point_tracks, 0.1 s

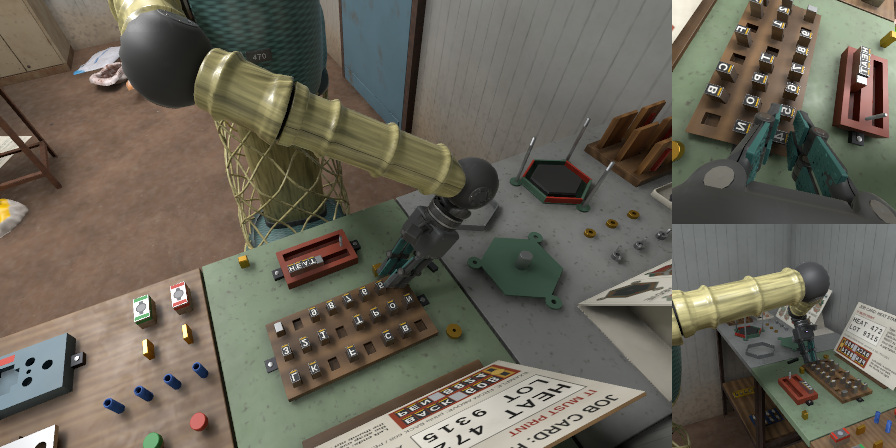R 117 99 720, -46 72 51, -38 -68 62, 19. Base. Camera 1529, -6 -65 -76
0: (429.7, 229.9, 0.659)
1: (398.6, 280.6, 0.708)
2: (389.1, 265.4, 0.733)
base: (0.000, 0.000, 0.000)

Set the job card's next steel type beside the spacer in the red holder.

0: (430.2, 227.8, 0.654)
1: (397.5, 276.8, 0.707)
2: (390.6, 265.8, 0.724)
